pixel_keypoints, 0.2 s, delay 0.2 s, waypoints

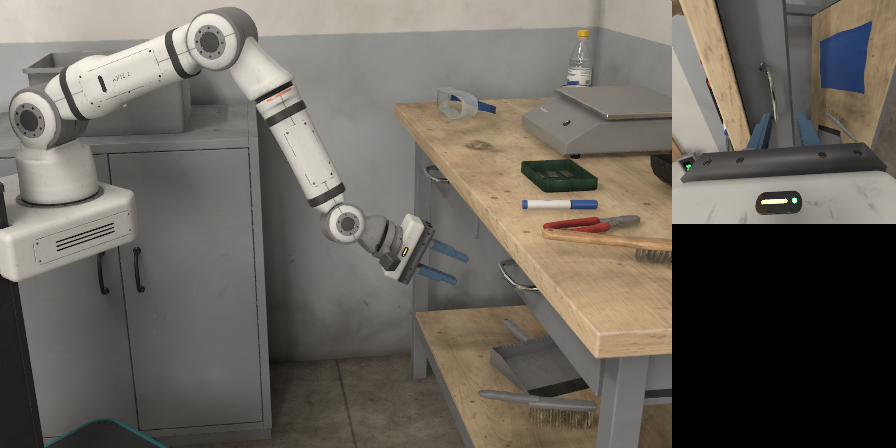R 213 79 1458, 90 36 23, -41 87 27, 36. Camera 644, -1 -94 -34

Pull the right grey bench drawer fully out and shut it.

R544528498615529494592596502
